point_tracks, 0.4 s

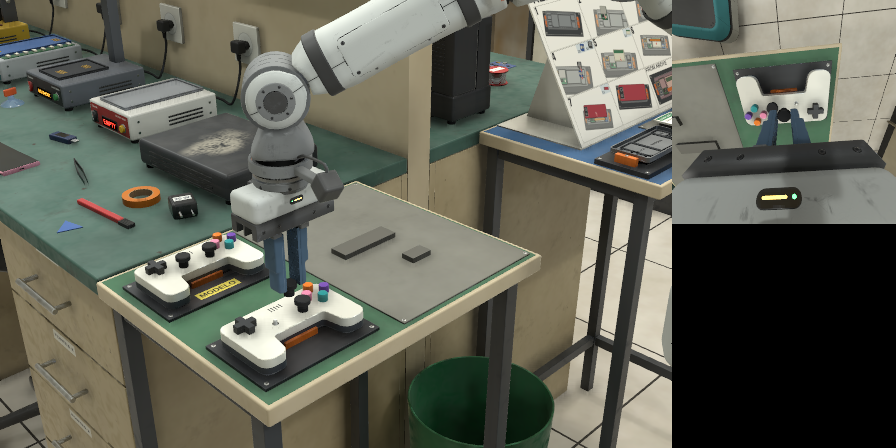R -56 61 982, 3 89 45, -74 32 -59, 18. Camera 569, -3 -90 -44
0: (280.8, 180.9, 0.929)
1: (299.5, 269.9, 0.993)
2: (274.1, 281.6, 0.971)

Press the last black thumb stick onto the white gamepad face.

0: (266.3, 203.8, 0.927)
1: (282.6, 293.0, 0.989)
2: (262.3, 302.5, 0.971)
